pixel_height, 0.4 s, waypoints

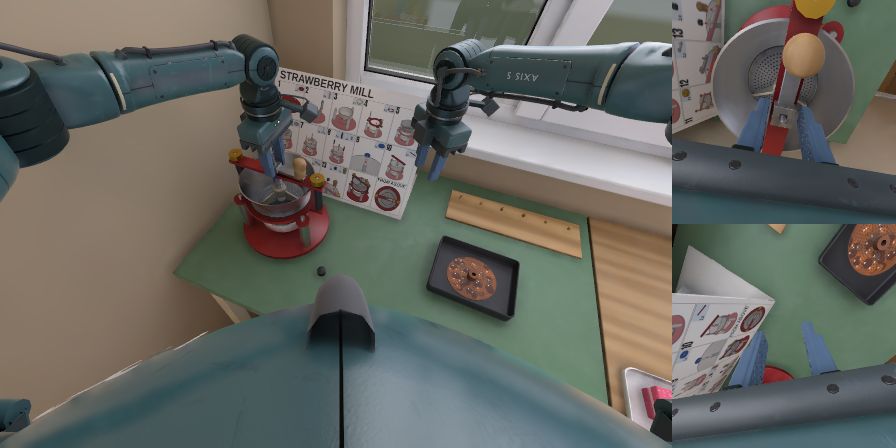R 192 421 471, 0 100 0, 40 0 -92, 38. L -129 416 475, -1 100 0, -40 0 -92, 32. Base. Head 1 53. Camera 623, 0 79 61, 100 0 0

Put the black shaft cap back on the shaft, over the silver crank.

R426167202 L273158222500500500507 B500500500 E500500
